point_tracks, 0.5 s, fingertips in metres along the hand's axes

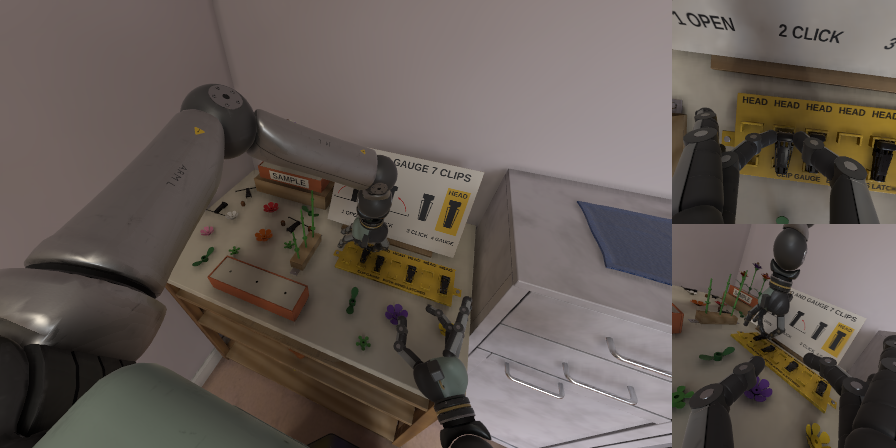R 170 197 550, -16 -71 69, 87 -43 -24, 44, tips 0 -31 145, 23 103 129, 0 30 147, -23 99 132. L 93 65 773, 4 50 86, 93 29 -21, 16, tips 0 19 144, 23 -83 143, 0 -15 146, -23 -77 145. Base. Head 23 44. Camera 1417, 0 -72 -70
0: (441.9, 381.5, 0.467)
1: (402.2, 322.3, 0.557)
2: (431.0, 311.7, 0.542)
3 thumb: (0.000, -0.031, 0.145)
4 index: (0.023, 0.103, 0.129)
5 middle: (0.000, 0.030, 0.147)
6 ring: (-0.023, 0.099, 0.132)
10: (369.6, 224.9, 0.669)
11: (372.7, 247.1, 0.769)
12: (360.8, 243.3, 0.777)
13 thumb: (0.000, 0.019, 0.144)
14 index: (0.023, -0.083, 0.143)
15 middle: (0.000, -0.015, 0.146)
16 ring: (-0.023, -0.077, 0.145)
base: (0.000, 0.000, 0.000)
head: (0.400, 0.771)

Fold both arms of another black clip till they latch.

0: (441.7, 381.8, 0.467)
1: (402.0, 322.5, 0.557)
2: (430.8, 311.8, 0.542)
3 thumb: (0.000, -0.032, 0.145)
4 index: (0.023, 0.104, 0.128)
5 middle: (0.000, 0.029, 0.146)
6 ring: (-0.023, 0.102, 0.129)
10: (368.9, 229.5, 0.679)
11: (369.5, 250.0, 0.780)
12: (362.7, 247.8, 0.785)
13 thumb: (0.000, 0.009, 0.141)
14 index: (0.023, -0.087, 0.140)
15 middle: (0.000, 0.000, 0.140)
